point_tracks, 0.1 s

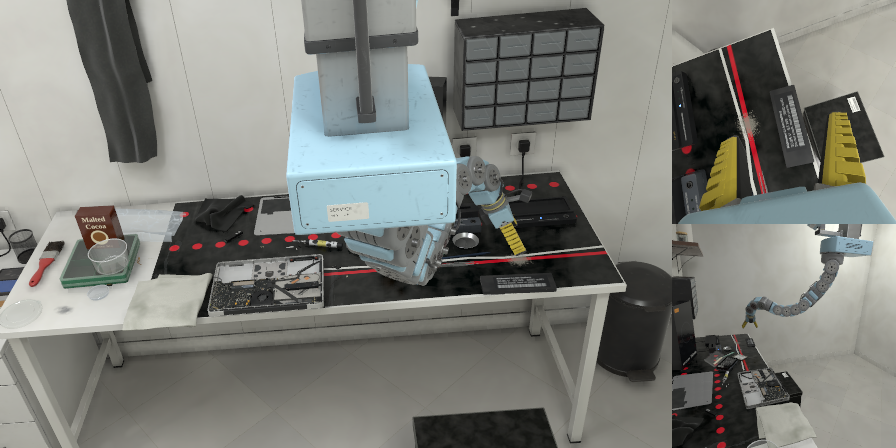R 484 42 1803, 54 70 47, -3 57 -82, 92. Base. Camera 1259, -8 -82 -57
0: (496.5, 206.9, 1.747)
1: (511.9, 226.6, 1.849)
2: (519.8, 251.3, 1.757)
base: (0.000, 0.000, 0.000)

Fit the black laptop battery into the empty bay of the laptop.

0: (496.1, 212.9, 1.757)
1: (511.4, 232.2, 1.859)
2: (519.3, 257.1, 1.768)
